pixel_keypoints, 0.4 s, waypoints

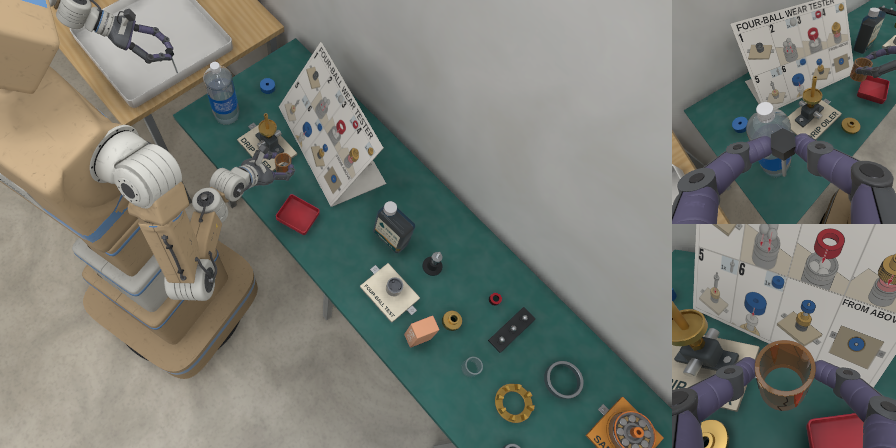R -151 -173 1573, 48 -33 81, 78 58 -22, 40, tips 0 -28 146, 0 29 146. L -448 -457 1499, 80 26 54, -4 92 -39, 13, tips 0 14 146, 0 -15 146. Base. Camera 2274, 3 -40 -92

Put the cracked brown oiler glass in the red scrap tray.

R429479512454459507463476507t500511497i500483496 L286212500330246502332238498t500488495i500518492
